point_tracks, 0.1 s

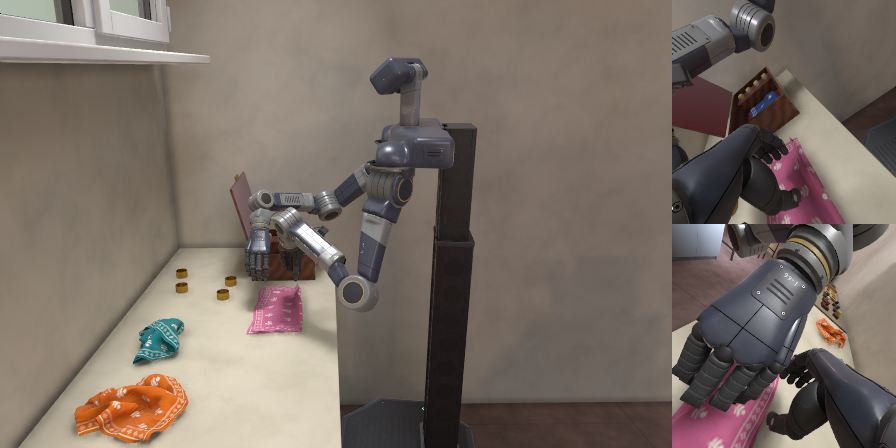R -228 157 1647, 0 96 28, 3 28 -96, 50, tips 15 14 124, 21 79 125, 4 80 126, -13 80 122, -28 82 109. L -127 156 1654, 0 95 31, 3 31 -95, 50, tips 15 -14 124, 21 -79 125, 4 -79 126, -12 -80 122, -27 -81 110. Base. Camera 1542, 0 -96 -29
0: (262.0, 236.3, 1.613)
1: (264.8, 268.1, 1.680)
2: (262.6, 276.2, 1.613)
3: (0.015, 0.014, 0.124)
4: (0.021, 0.079, 0.125)
5: (0.004, 0.080, 0.126)
6: (-0.013, 0.080, 0.122)
7: (-0.028, 0.082, 0.109)
10: (294.7, 236.3, 1.617)
11: (295.2, 276.0, 1.621)
12: (296.0, 267.3, 1.687)
13: (0.015, -0.014, 0.124)
14: (0.021, -0.079, 0.125)
15: (0.004, -0.079, 0.126)
16: (-0.012, -0.080, 0.122)
17: (-0.027, -0.081, 0.110)
base: (0.000, 0.000, 0.000)

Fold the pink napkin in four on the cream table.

0: (261.4, 248.5, 1.593)
1: (263.9, 280.0, 1.660)
2: (261.8, 288.9, 1.593)
10: (294.3, 248.4, 1.597)
11: (294.8, 288.6, 1.601)
12: (295.6, 279.3, 1.667)
